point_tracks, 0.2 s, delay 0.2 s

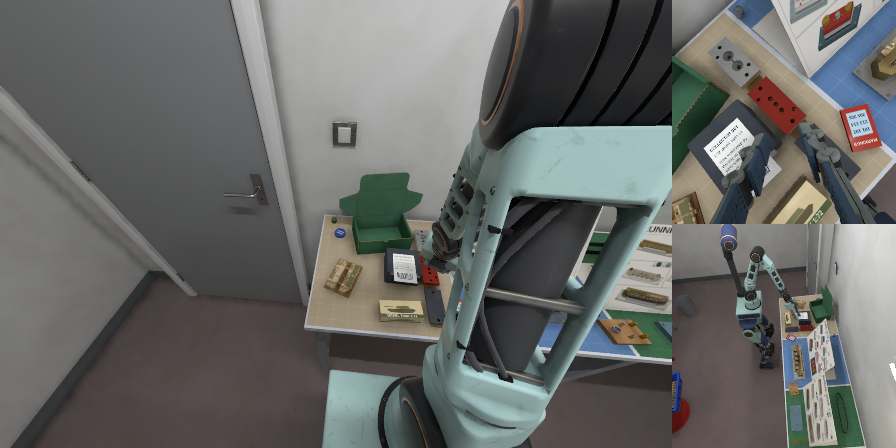R 308 125 690, 26 39 88, 80 42 -42, 38. Base. Head 6 46. Camera 747, 0 -70 -72
0: (441.4, 252.8, 0.584)
1: (425.9, 258.8, 0.702)
2: (444.7, 268.3, 0.678)
base: (0.000, 0.000, 0.000)
head: (0.099, 0.800)

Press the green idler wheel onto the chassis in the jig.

0: (405.7, 246.3, 0.598)
1: (396.7, 252.6, 0.717)
2: (414.1, 261.4, 0.693)
